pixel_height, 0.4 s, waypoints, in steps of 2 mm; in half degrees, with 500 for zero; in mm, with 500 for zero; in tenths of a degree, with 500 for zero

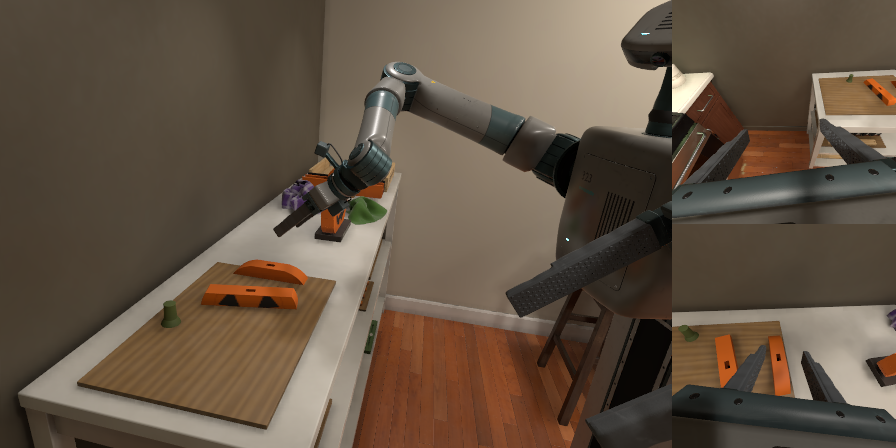R -88 344 917, -64 68 35, 47 -1 88, 65. L 168 173 244, -79 62 5, 6 -2 100, 128. Base. Camera 1356, 2 34 94, 100 -6 0

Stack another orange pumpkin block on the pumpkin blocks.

R269268477500442504500 L561350592500500500500 B500500500
